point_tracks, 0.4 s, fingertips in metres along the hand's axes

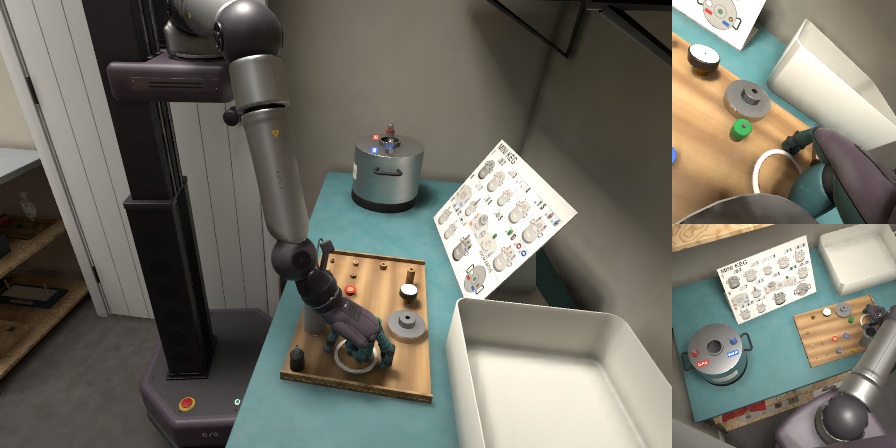R 38 243 747, -3 86 51, 97 16 -20, 93, tips 15 -8 124, 24 101 125, 6 101 125, -10 40 66, -21 39 60. Base. Camera 1394, 4 -86 -51
0: (359.4, 304.0, 0.685)
1: (326.2, 345.3, 0.758)
2: (385.0, 358.9, 0.735)
3 thumb: (0.015, -0.008, 0.124)
4 index: (0.024, 0.101, 0.125)
5 middle: (0.006, 0.101, 0.125)
6 ring: (-0.010, 0.040, 0.066)
7 little: (-0.021, 0.039, 0.060)
base: (0.000, 0.000, 0.000)

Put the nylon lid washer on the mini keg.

0: (359.4, 304.0, 0.685)
1: (329.9, 346.2, 0.757)
2: (381.2, 358.1, 0.737)
3 thumb: (0.015, 0.000, 0.125)
4 index: (0.024, 0.092, 0.126)
5 middle: (0.006, 0.092, 0.125)
6 ring: (-0.010, 0.040, 0.065)
